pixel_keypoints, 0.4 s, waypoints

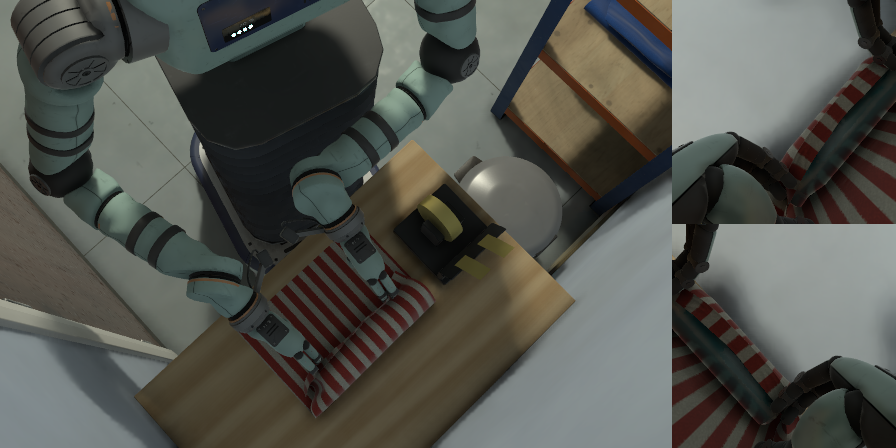R -49 204 1280, 30 47 83, 67 51 -53, 26, tips 13 20 104, 18 59 106, 4 59 105. L 65 98 1303, 27 50 82, -57 -60 56, 28, tips 13 -19 105, 18 -60 106, 3 -59 105. Base. Camera 1335, 0 -21 -98

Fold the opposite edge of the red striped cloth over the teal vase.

R435642512453669512473697511t500499500i500500501m500501500 L515529512524567513542597511t500501499i500499500m500499500 B500500500
